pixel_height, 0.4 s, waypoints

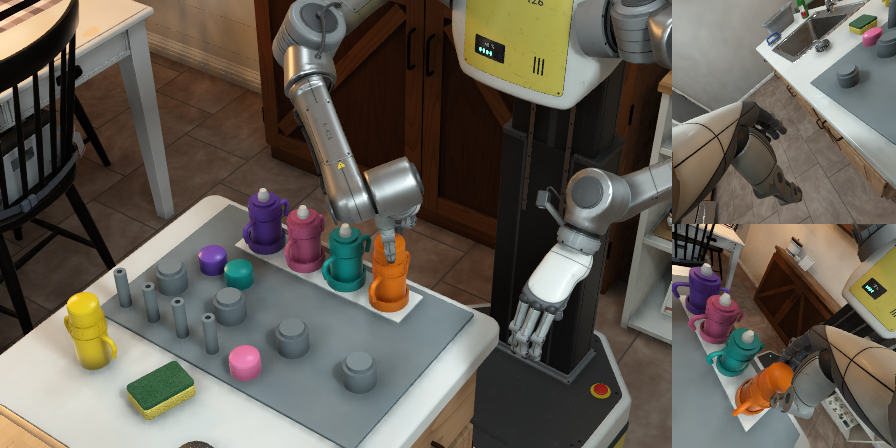R 56 1224 1455, 0 100 1, 13 -1 99, 44, tips 14 20 134, 27 80 136, 7 79 135, -11 47 60. L 277 1235 1251, 0 100 0, 63 0 78, 84, tips 10 -1 134, 25 -101 135, 7 -101 135, -11 -101 132. Base. Camera 1366, -2 63 78, 100 3 0

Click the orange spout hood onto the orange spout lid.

R390241143500500500504t500498500i500503500m500503500r500500500 L537328131500500500499t500500500i500500500m500500500r500500500 B500500500
